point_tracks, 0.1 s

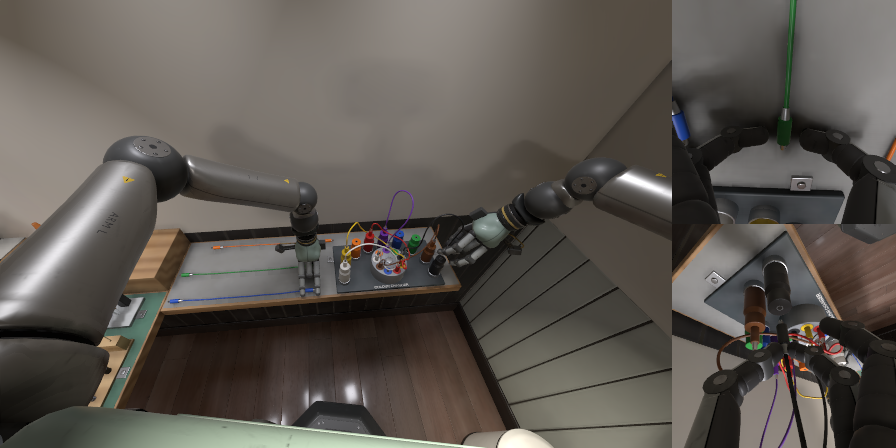R 321 60 641, -50 47 73, -43 60 -67, 1, tips 0 -9 145, 23 41 147, 0 10 147, -23 41 147. L -85 145 776, 0 69 72, -7 -72 69, 26, tips 0 23 129, 23 -103 129, 0 -21 130, -23 -102 130. Base. Camera 1512, 0 -69 -72
0: (492.5, 224.8, 0.553)
1: (449.9, 242.1, 0.648)
2: (449.3, 247.2, 0.634)
3: (0.000, -0.009, 0.145)
4: (0.023, 0.041, 0.147)
5: (0.000, 0.010, 0.147)
6: (-0.023, 0.041, 0.147)
10: (306.8, 243.6, 0.689)
11: (309.9, 260.1, 0.792)
12: (309.8, 271.6, 0.760)
13: (0.000, 0.023, 0.129)
14: (0.023, -0.103, 0.129)
15: (0.000, -0.021, 0.130)
16: (-0.023, -0.102, 0.130)
base: (0.000, 0.000, 0.000)

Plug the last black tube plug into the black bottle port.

0: (488.8, 226.1, 0.560)
1: (448.5, 244.3, 0.655)
2: (447.8, 249.1, 0.641)
3: (0.000, 0.000, 0.141)
5: (0.000, -0.003, 0.142)
6: (-0.023, 0.042, 0.147)
10: (306.7, 243.6, 0.689)
11: (309.8, 260.1, 0.792)
12: (309.7, 271.5, 0.760)
13: (0.000, 0.022, 0.129)
15: (0.000, -0.020, 0.131)
16: (-0.023, -0.104, 0.127)
